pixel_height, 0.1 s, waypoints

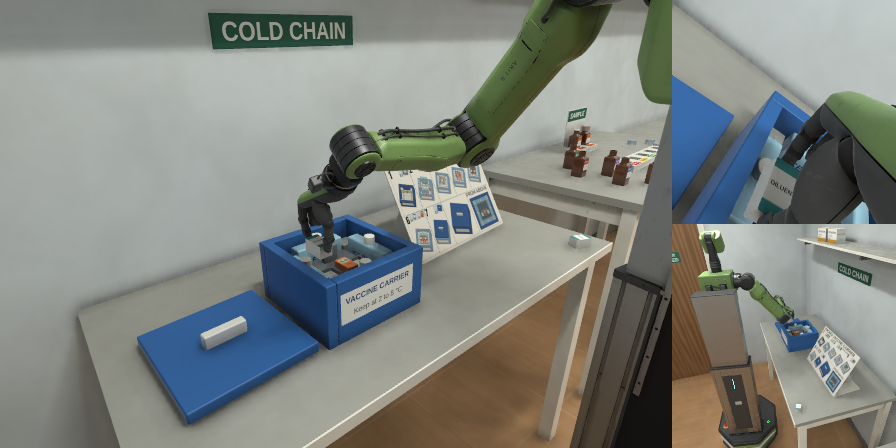R -50 346 746, 1 100 3, -62 -2 79, 30, tips 15 15 125, 15 74 126, 7 45 62, -10 43 55. Base. Camera 548, -1 39 92, 100 4 0

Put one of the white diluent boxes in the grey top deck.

R316239202500500500484t500512499i501488498m500499501r500499501 B500500464
